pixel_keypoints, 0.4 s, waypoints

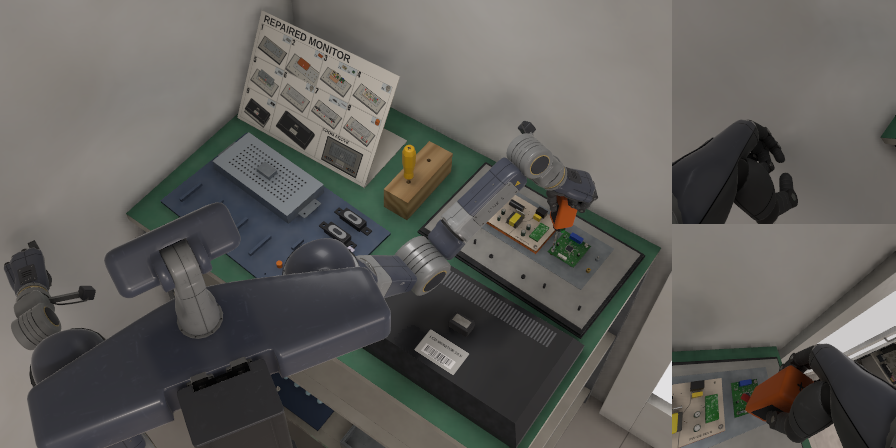R 491 -41 1779, 6 57 82, 99 -15 4, 35, tips 15 20 124, 24 70 126, 7 70 125, -10 43 56, -22 42 51. L -613 89 1744, -18 6 98, 34 94 1, 6, tips 17 -32 107, 18 -62 108, 6 -43 74, -10 -40 66, -21 -39 59. Base. Camera 1643, -5 -59 -81

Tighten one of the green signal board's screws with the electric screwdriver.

R737422506718477505736473505t505540485i497479494m499480492r500500500l501500501 L198560500209570500205553500 B500500500
